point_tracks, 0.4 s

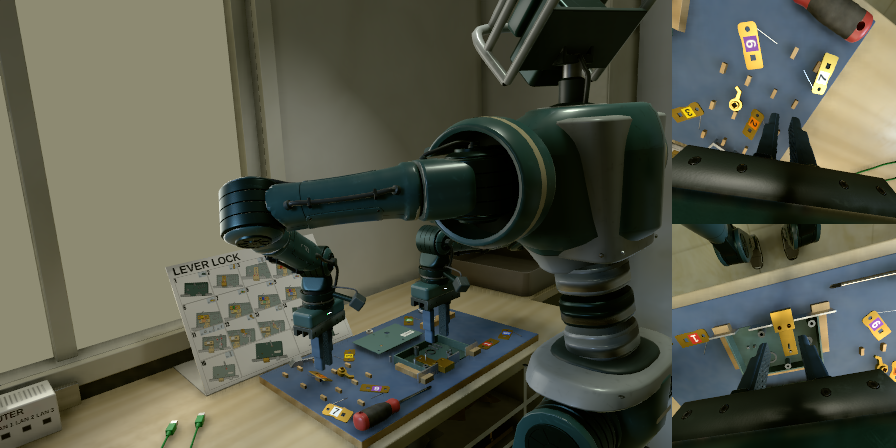R 221 239 1080, 7 98 18, -76 17 -63, 38. L -25 276 996, 8 98 19, -57 20 -79, 15. Base. Camera 550, -7 -98 -19
0: (434.4, 279.4, 1.058)
1: (444.2, 328.2, 1.098)
2: (427.5, 336.2, 1.062)
10: (317.6, 303.7, 0.973)
11: (317.3, 363.7, 0.983)
12: (327.5, 356.5, 1.010)
base: (0.000, 0.000, 0.000)

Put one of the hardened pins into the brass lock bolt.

0: (433.2, 261.5, 1.126)
1: (439.6, 309.2, 1.159)
2: (430.1, 313.4, 1.138)
10: (317.6, 303.6, 0.973)
11: (317.3, 363.6, 0.982)
12: (327.5, 356.4, 1.010)
